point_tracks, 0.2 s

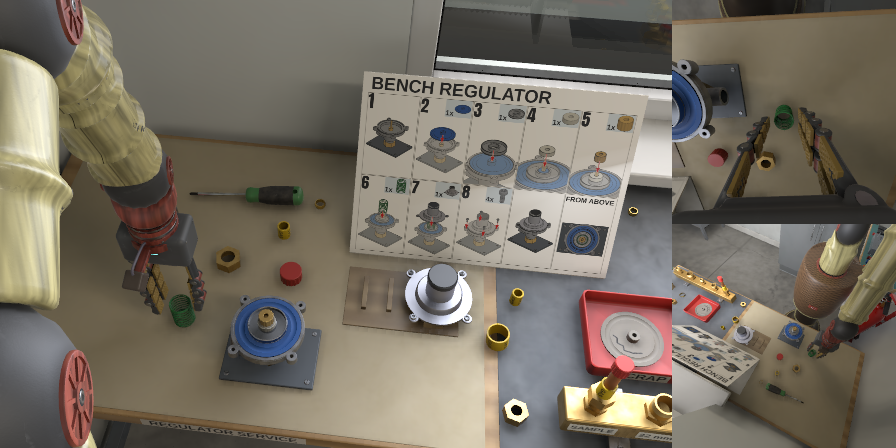R -236 109 1036, -1 61 79, -99 -10 7, 46. Camera 950, 1 -61 -79
0: (161.4, 249.6, 0.941)
1: (198.7, 298.4, 1.034)
2: (155.2, 293.6, 1.038)

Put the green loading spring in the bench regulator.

0: (163.4, 255.1, 0.952)
1: (200.0, 302.8, 1.045)
2: (157.1, 298.1, 1.049)
